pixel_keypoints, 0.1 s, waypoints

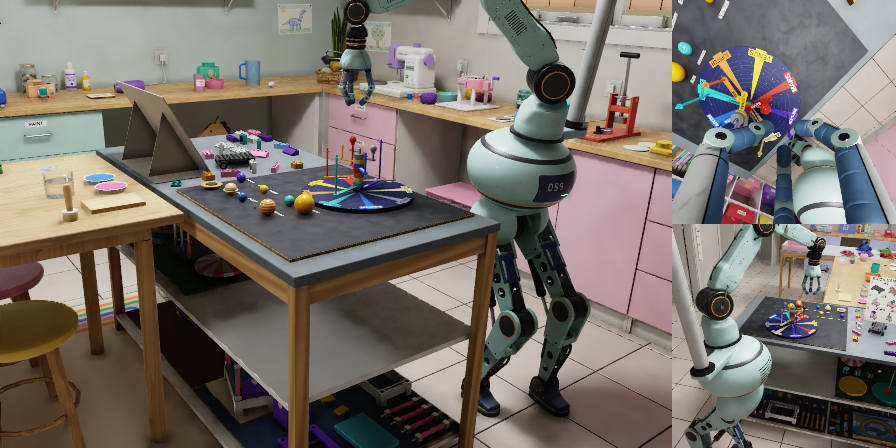R 55 -368 1924, -2 94 34, 71 -23 67, 28, tips 0 -22 146, 19 11 147, -19 11 147. Base. Camera 1331, 2 -94 -34

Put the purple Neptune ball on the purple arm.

R518253500512316500523313500t500501500i500500500m499501500 B426478568
